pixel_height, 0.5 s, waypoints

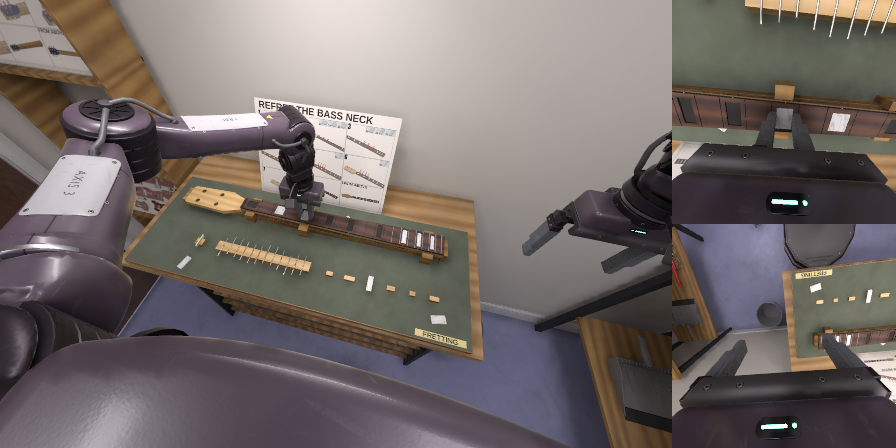R 379 371 199, 0 100 0, -96 0 27, 110. L -90 601 465, 0 100 0, -97 0 25, 22. Base. Head 16 54. Camera 675, 0 82 58, 100 0 0

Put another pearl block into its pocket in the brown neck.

R569255304 L305212074500500500511 B500500500
